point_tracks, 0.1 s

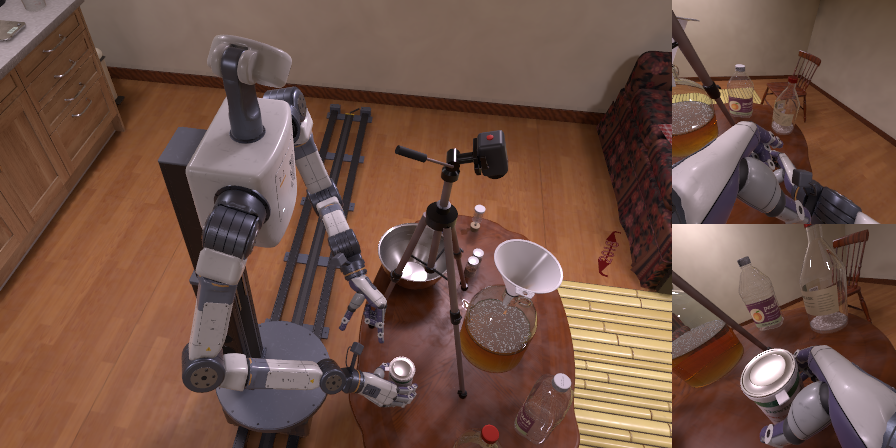R 176 421 1451, 58 -5 81, 71 53 -47, 77, tips 15 1 125, 21 92 125, 4 93 125, -12 93 122, -28 96 107. L 67 269 1323, -25 97 6, -94 -25 24, 60, tips 15 5 125, 15 -97 126, 6 -44 74, -10 -40 66, -21 -39 60. Base. Camera 1424, 0 -67 -74
0: (376.6, 389.7, 1.353)
1: (385.9, 364.9, 1.474)
2: (412.8, 388.3, 1.429)
3: (0.015, 0.001, 0.125)
4: (0.021, 0.092, 0.125)
5: (0.004, 0.093, 0.125)
6: (-0.012, 0.093, 0.122)
7: (-0.028, 0.096, 0.107)
10: (374.0, 284.7, 1.316)
11: (346.7, 325.9, 1.333)
12: (377.3, 335.7, 1.314)
13: (0.015, 0.005, 0.125)
14: (0.015, -0.097, 0.126)
15: (0.006, -0.044, 0.074)
16: (-0.010, -0.040, 0.066)
17: (-0.021, -0.039, 0.060)
base: (0.000, 0.000, 0.000)

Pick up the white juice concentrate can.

0: (377.3, 389.3, 1.356)
1: (387.3, 365.3, 1.475)
2: (412.5, 387.2, 1.433)
3: (0.015, 0.004, 0.125)
4: (0.021, 0.086, 0.125)
5: (0.004, 0.088, 0.125)
6: (-0.012, 0.088, 0.122)
7: (-0.028, 0.092, 0.109)
10: (374.0, 284.7, 1.316)
11: (346.8, 325.9, 1.333)
12: (377.3, 335.7, 1.314)
14: (0.015, -0.099, 0.126)
17: (-0.021, -0.039, 0.061)
